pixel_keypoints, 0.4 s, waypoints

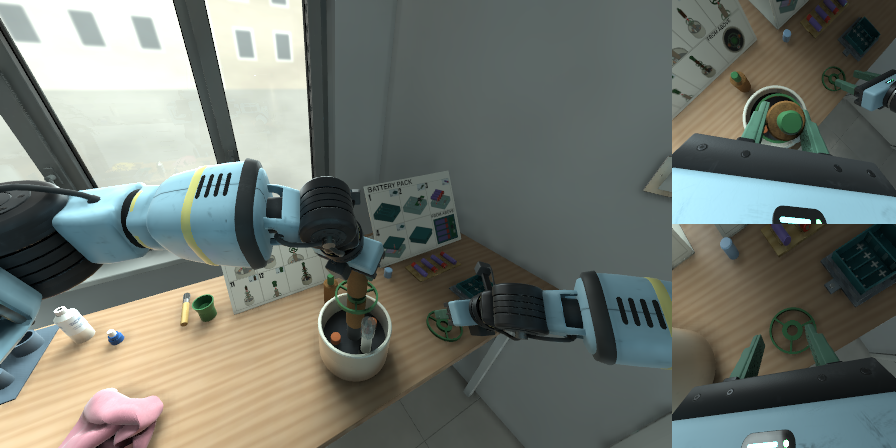R 290 223 565, -6 40 91, 100 -5 8, 58. L 46 92 455, 28 50 82, 85 27 -46, 40. Base. Camera 567, 0 -86 -52

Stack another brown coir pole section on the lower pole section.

R646628499 L507533509533577514510564502 B500500500
